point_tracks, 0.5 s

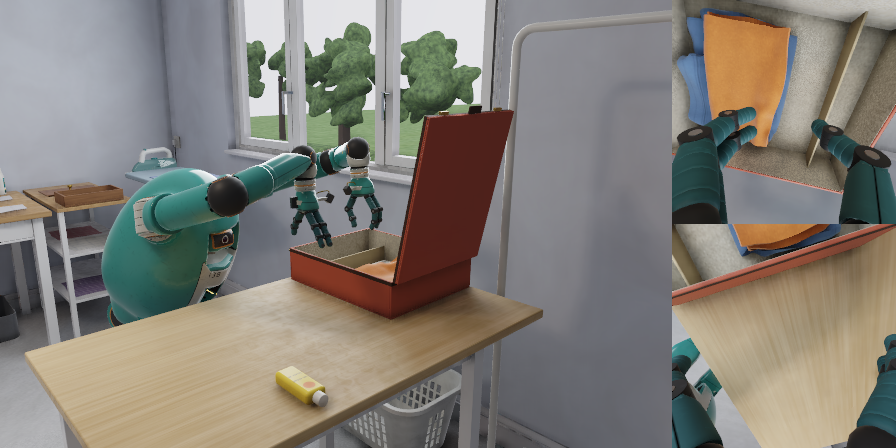R -75 51 1555, 6 98 18, 47 13 -87, 126, tips 0 -101 126, 12 102 128, -12 102 129. L 88 -2 1758, 9 98 18, -76 -5 65, 61, tips 0 40 145, 12 -38 147, -12 -38 147. Base. Camera 624, -1 -97 -25
0: (305.2, 198.7, 1.533)
1: (297.4, 237.2, 1.618)
2: (320.1, 245.7, 1.491)
3: (0.000, -0.101, 0.126)
4: (0.012, 0.102, 0.128)
5: (-0.012, 0.102, 0.129)
10: (359.7, 184.6, 1.737)
11: (353.0, 221.7, 1.784)
12: (373.2, 222.9, 1.732)
13: (0.000, 0.040, 0.145)
14: (0.012, -0.038, 0.147)
15: (-0.012, -0.038, 0.147)
base: (0.000, 0.000, 0.000)

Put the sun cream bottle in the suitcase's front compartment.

0: (302.2, 202.3, 1.475)
1: (302.6, 240.6, 1.569)
2: (307.3, 252.8, 1.426)
3: (0.000, -0.102, 0.125)
4: (0.012, 0.103, 0.128)
10: (359.7, 184.5, 1.736)
11: (353.0, 221.7, 1.784)
12: (373.2, 222.9, 1.732)
13: (0.000, 0.040, 0.146)
15: (-0.012, -0.038, 0.146)
